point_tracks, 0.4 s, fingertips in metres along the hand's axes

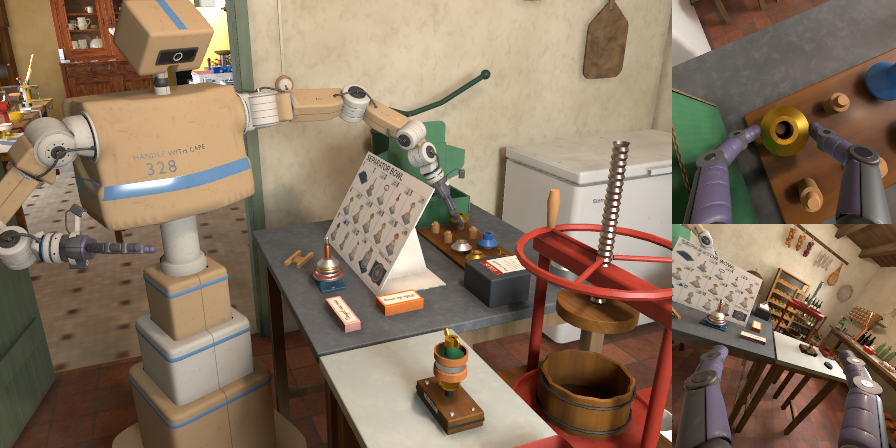R -385 49 1115, 99 1 13, 13 -7 -99, 126, tips 0 -74 146, 0 74 147. L 384 -19 1766, 52 81 26, -9 36 -93, 53, tips 0 36 146, 0 -34 146. Base. Camera 1492, -3 -93 -36
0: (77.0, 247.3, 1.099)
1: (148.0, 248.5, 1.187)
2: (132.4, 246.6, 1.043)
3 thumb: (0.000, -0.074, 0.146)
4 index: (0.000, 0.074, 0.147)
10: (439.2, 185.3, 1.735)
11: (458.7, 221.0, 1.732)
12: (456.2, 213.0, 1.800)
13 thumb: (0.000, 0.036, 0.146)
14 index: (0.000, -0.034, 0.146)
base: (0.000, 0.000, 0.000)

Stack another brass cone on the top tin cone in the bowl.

10: (433.4, 167.6, 1.660)
11: (453.8, 204.0, 1.664)
12: (451.8, 197.8, 1.718)
13 thumb: (0.000, 0.025, 0.144)
14 index: (0.000, -0.017, 0.143)
